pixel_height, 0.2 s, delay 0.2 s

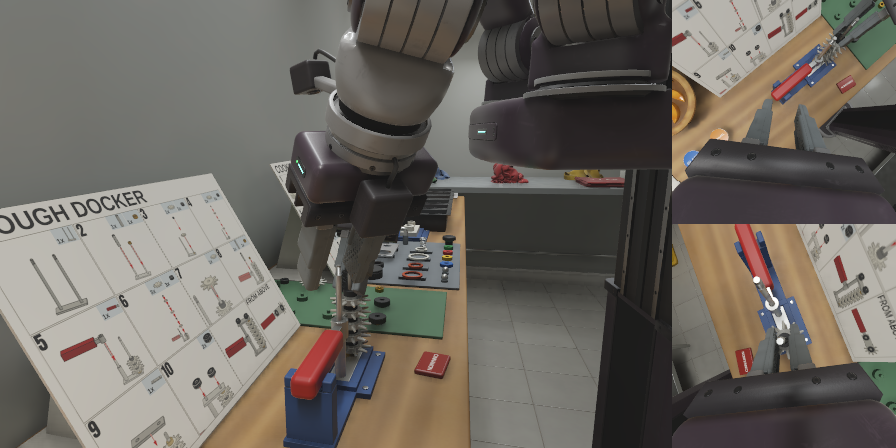R 16 206 607, -25 85 -47, -89 -1 46, 19. L -5 112 379, -23 84 49, 91 1 41, 33. Base. Camera 326, 0 19 98, 100 2 0

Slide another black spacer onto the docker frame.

R349282121500500500515 L332265214 B500500500
